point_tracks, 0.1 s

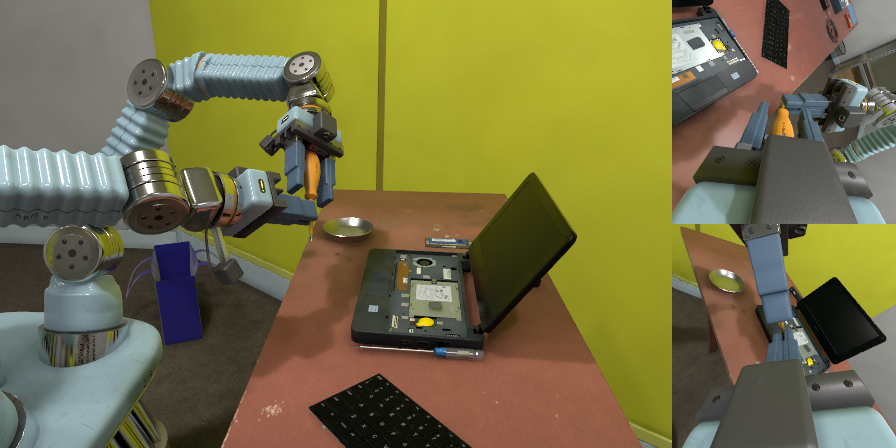R -43 -16 739, 71 9 70, 66 -42 -62, 4. L -37 -49 767, 3 84 -53, -75 -33 -57, 44. Camera 415, -1 -93 -37
0: (230.1, 201.8, 0.656)
1: (298.4, 215.2, 0.747)
2: (309.1, 207.8, 0.732)
10: (308.9, 126.3, 0.831)
11: (291.7, 180.4, 0.749)
12: (326.4, 196.9, 0.785)

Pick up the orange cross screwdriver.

0: (230.2, 201.8, 0.656)
1: (299.2, 214.6, 0.746)
2: (308.3, 208.3, 0.733)
10: (308.8, 126.2, 0.832)
11: (291.7, 180.2, 0.749)
12: (326.3, 196.7, 0.786)
